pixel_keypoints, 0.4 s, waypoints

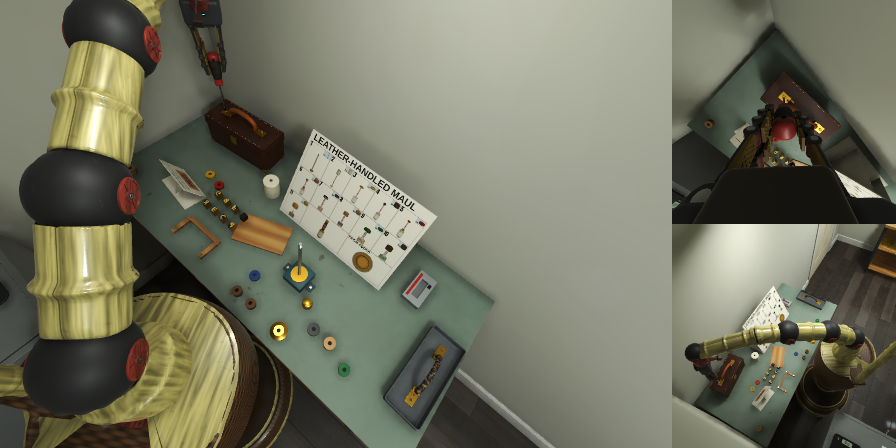R -360 -474 897, -12 48 87, 97 -11 20, 31. Base. Camera 886, 12 -49 -87

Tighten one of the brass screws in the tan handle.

R370198502376257513384268490 B500500500
